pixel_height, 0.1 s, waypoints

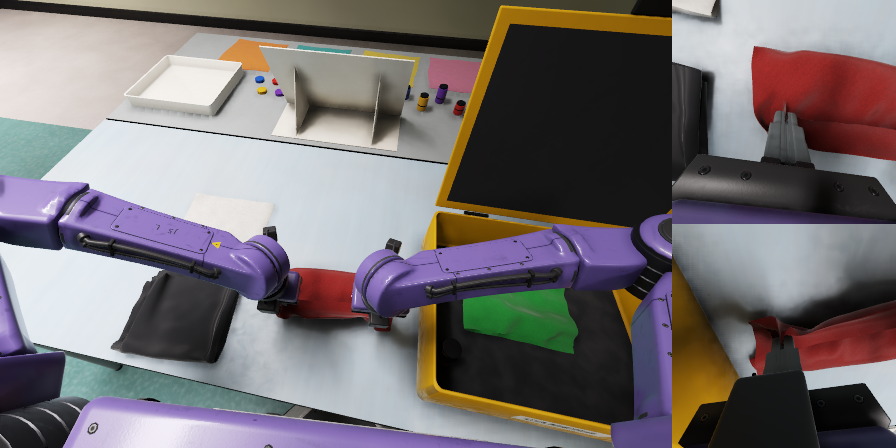R 79 594 212, 3 99 17, -99 1 11, 2. L -111 594 236, 2 99 17, 99 0 -12, 2. Base. Head 6 54. Camera 643, 0 81 58, 100 0 0

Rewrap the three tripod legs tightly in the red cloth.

R372311027507500500499 L283300027507500499498 B500500500 E500503
